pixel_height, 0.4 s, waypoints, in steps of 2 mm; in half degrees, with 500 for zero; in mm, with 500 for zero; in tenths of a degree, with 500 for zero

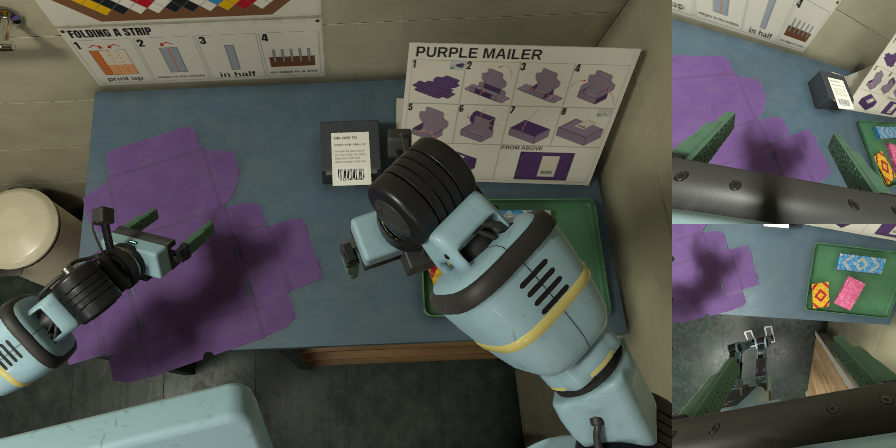R 68 673 178, 0 100 0, 94 0 33, 110. L -281 936 302, 41 59 69, 91 -29 -30, 110. Base. Camera 1945, -1 95 30, 100 1 0

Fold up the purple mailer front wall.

R398252636 L166250475453475490500
